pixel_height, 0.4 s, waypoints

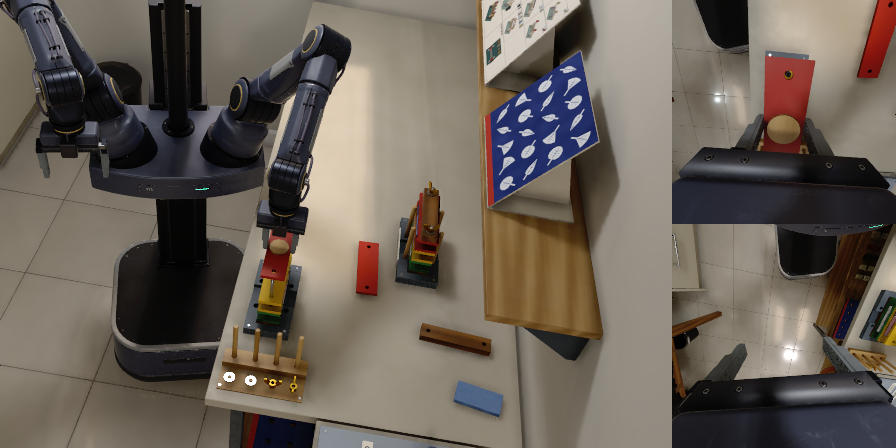R -416 1153 1182, 0 100 0, 99 0 15, 110. L 35 1322 1168, 0 100 0, 99 0 -12, 55. Base. Camera 1535, 9 72 68, 99 -13 0

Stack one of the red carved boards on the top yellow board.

R075170382500500500500 L278247204500500500485 B500500500
